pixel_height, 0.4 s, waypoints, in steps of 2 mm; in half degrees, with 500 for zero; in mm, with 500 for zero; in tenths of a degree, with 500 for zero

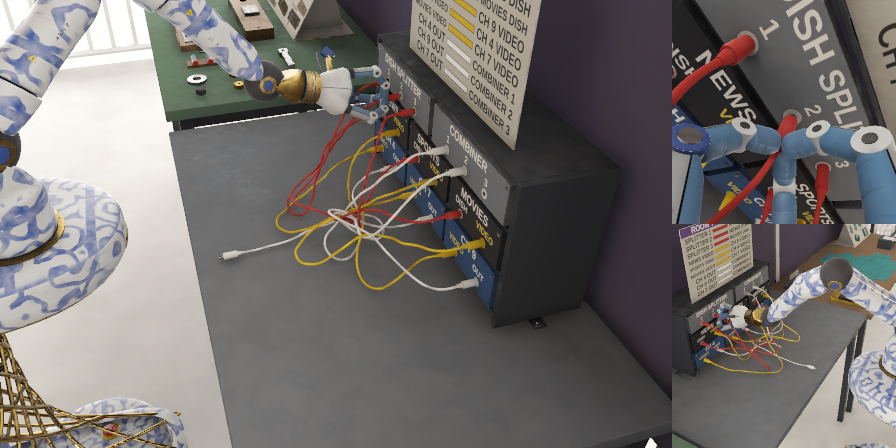R 96 591 1186, 92 28 27, 38 -49 -78, 3, tips 0 -11 133, 6 4 131, -9 5 133. Base. Camera 1628, 0 60 80, 100 1 0

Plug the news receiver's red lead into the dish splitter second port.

R393096519500500500497t500510494i490494492m513492490 B500500500
